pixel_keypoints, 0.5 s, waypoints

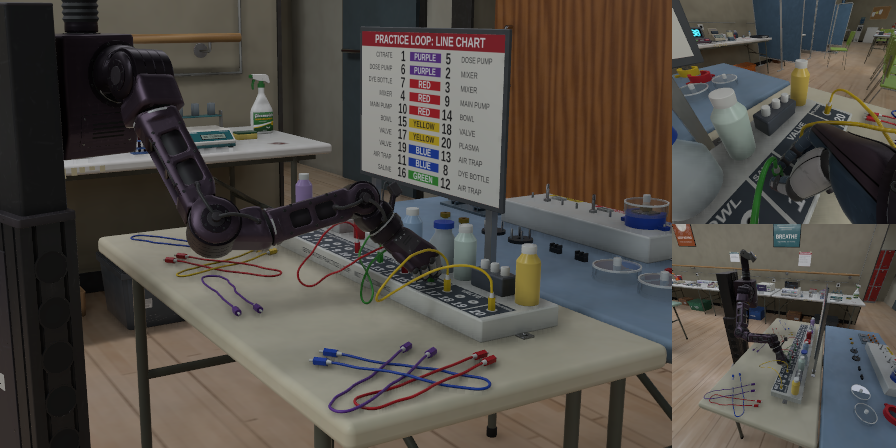R 175 93 1678, 32 65 69, 72 30 -62, 1, tips 12 30 105, 14 48 105, 6 38 52, -8 36 47, -18 35 43. Base. Camera 526, 0 -97 -22

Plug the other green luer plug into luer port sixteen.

R575519501588578500594583502t505530485i505473485r500500500l500500500 B500500500
